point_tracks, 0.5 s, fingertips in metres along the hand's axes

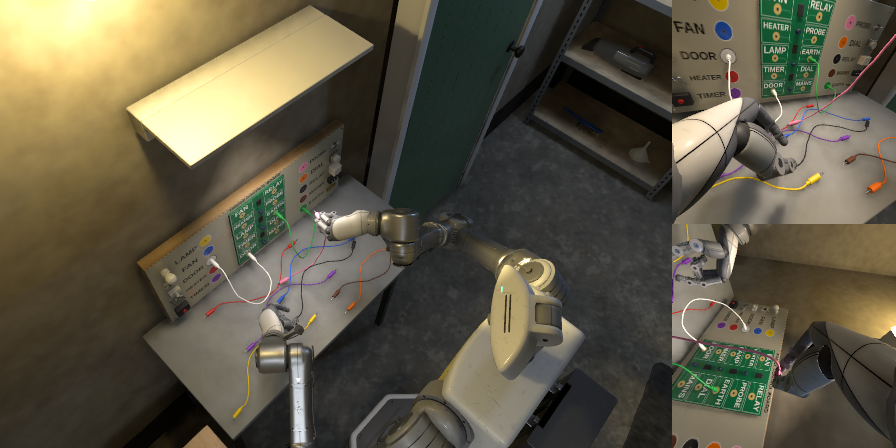R -39 -13 1360, -59 -33 73, -80 36 -49, 0, tips 16 39 135, 20 60 137, 7 48 68, -12 46 60. L -134 268 1485, 43 8 90, 66 65 -38, 12, tips 15 -31 135, 16 -71 135, 7 -47 80, -11 -44 71. Base. Camera 1492, 6 -55 -83
0: (347.9, 233.6, 1.272)
1: (323.5, 217.0, 1.365)
2: (317.5, 219.6, 1.355)
3 thumb: (0.016, 0.039, 0.135)
4 index: (0.020, 0.060, 0.137)
5 middle: (0.007, 0.048, 0.068)
6 ring: (-0.012, 0.046, 0.060)
10: (266.8, 317.6, 1.377)
11: (292.9, 318.0, 1.479)
12: (286.0, 310.1, 1.491)
13 thumb: (0.015, -0.031, 0.135)
14 index: (0.016, -0.071, 0.135)
15 middle: (0.007, -0.047, 0.080)
16 ring: (-0.011, -0.044, 0.071)
base: (0.000, 0.000, 0.000)

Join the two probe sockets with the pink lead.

0: (350.7, 214.7, 1.196)
1: (316.2, 204.4, 1.277)
2: (311.1, 208.4, 1.265)
3 thumb: (0.020, 0.062, 0.127)
4 index: (0.021, 0.036, 0.126)
10: (266.9, 317.6, 1.377)
11: (293.0, 318.0, 1.479)
12: (286.0, 310.1, 1.491)
13 thumb: (0.016, -0.030, 0.135)
14 index: (0.017, -0.071, 0.135)
16 ring: (-0.011, -0.044, 0.072)
